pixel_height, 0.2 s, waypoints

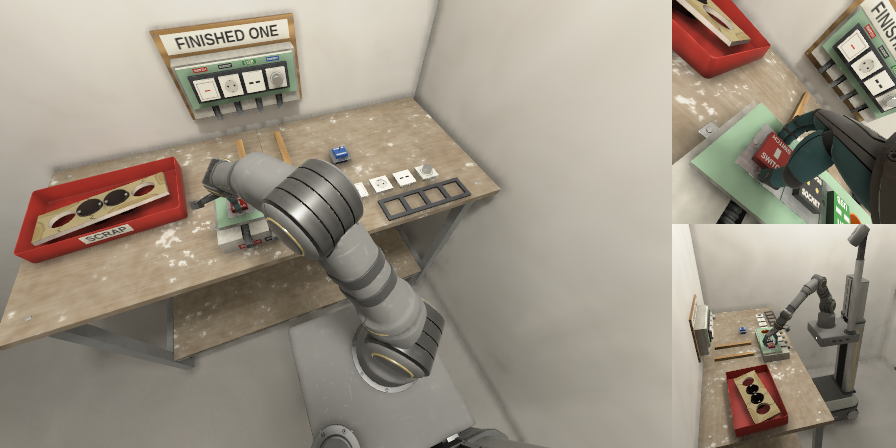R -270 562 465, -1 100 -1, -33 0 94, 46, tips 13 9 104, 20 68 105, 6 68 104. Base. Camera 642, 0 82 57, 100 0 0

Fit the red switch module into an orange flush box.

R242189110500500500512t499495500i500506501m499506501 B500500500
